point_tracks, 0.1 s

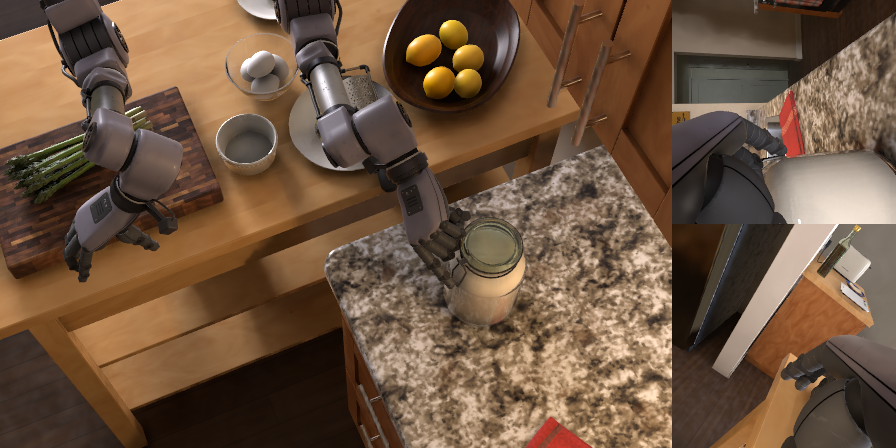R -341 53 1528, 4 48 88, -93 33 -14, 96, tips 15 -12 123, 26 105 124, 5 106 125, -16 106 122, -40 102 103. L 188 36 1506, 75 47 46, 20 -83 52, 72, tips 15 12 123, 26 -105 124, 5 -44 75, -11 -40 67, -27 -37 59. Base. Camera 2389, -3 -47 -88
0: (96.2, 219.5, 1.423)
1: (151.4, 244.3, 1.536)
2: (79.5, 269.6, 1.520)
3: (0.015, -0.012, 0.123)
4: (0.026, 0.105, 0.124)
5: (0.005, 0.106, 0.125)
6: (-0.016, 0.106, 0.122)
7: (-0.040, 0.102, 0.103)
10: (401.1, 208.9, 1.450)
11: (461.8, 221.4, 1.529)
12: (453.4, 272.1, 1.482)
13: (0.015, 0.012, 0.123)
14: (0.026, -0.105, 0.124)
15: (0.005, -0.044, 0.075)
16: (-0.011, -0.040, 0.067)
17: (-0.027, -0.037, 0.059)
base: (0.000, 0.000, 0.000)

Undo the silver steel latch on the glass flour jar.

0: (96.3, 219.5, 1.423)
1: (151.4, 244.3, 1.536)
2: (79.5, 269.6, 1.520)
10: (401.4, 208.9, 1.451)
11: (462.0, 221.5, 1.529)
12: (453.9, 271.6, 1.482)
14: (0.026, -0.103, 0.125)
15: (0.005, -0.044, 0.074)
16: (-0.011, -0.040, 0.066)
17: (-0.027, -0.038, 0.060)
